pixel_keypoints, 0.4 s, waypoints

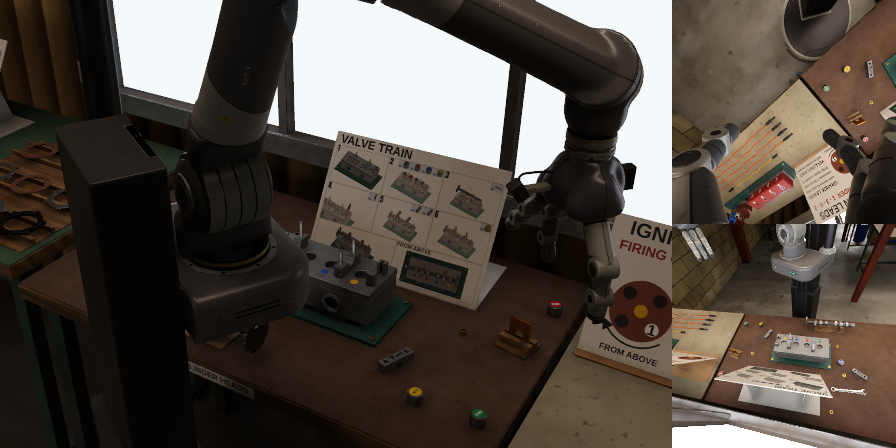R 308 65 1124, 1 86 50, -21 -49 84, 115, tips 0 -73 176, 30 125 157, 0 64 178, -30 125 157. Base. Camera 1078, 0 -86 -51

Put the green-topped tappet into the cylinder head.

R676483546671629557662565532t500513500i500499500m500480497r500499500 B500500500
